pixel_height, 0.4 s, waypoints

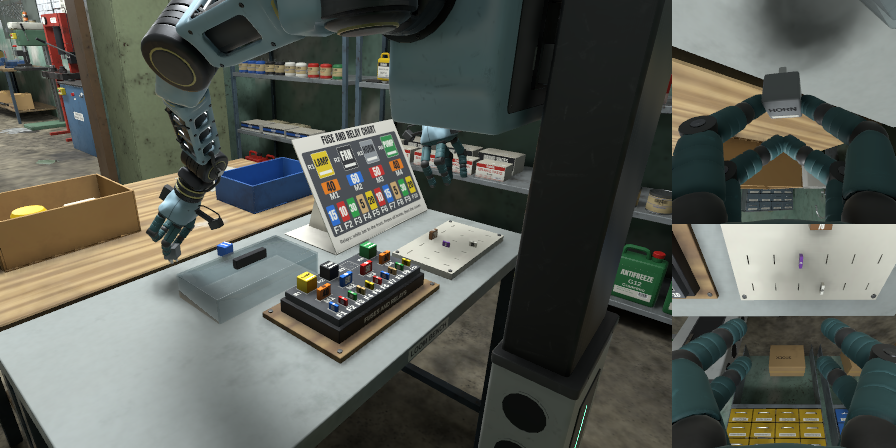R 257 289 978, 25 94 -24, 67 1 74, 59, tips 19 -37 131, 19 38 131, -19 38 131, -19 -38 131. L -367 402 863, -52 85 11, -22 0 -98, 21, tips 19 18 130, 19 -19 131, -19 -5 126, -19 4 126. Base. Camera 491, 0 38 92, 100 0 0

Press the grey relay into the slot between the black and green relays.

R447175203500500500501t500500500i500500500m500500500r500500500 L180221141501463500485t500470484i500545468m500528479r500472478 B500500500
